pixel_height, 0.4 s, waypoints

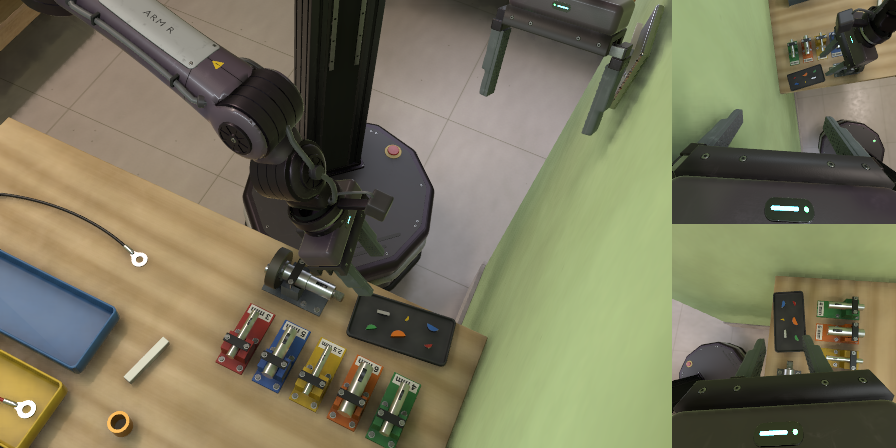R 90 778 391, 51 85 -14, -27 0 -96, 50. L 252 538 476, -7 90 -43, -77 22 60, 110. Camera 914, 5 86 51, 100 -6 0

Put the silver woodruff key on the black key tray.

done
